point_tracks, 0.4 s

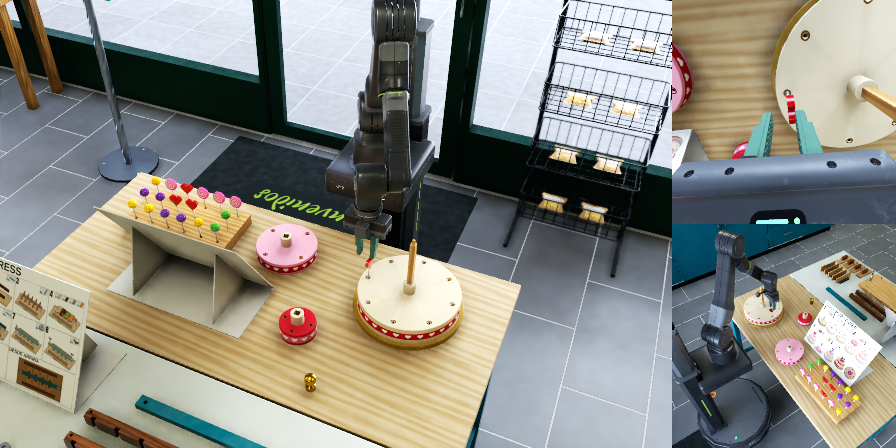R 78 70 1737, 0 78 63, 90 28 -34, 26. Base. Camera 1346, -1 -76 -65
0: (366.9, 213.3, 1.661)
1: (357.3, 247.6, 1.744)
2: (373.6, 252.8, 1.729)
base: (0.000, 0.000, 0.000)

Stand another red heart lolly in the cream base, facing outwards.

0: (336.9, 197.8, 1.680)
1: (329.8, 231.3, 1.767)
2: (343.6, 238.5, 1.745)
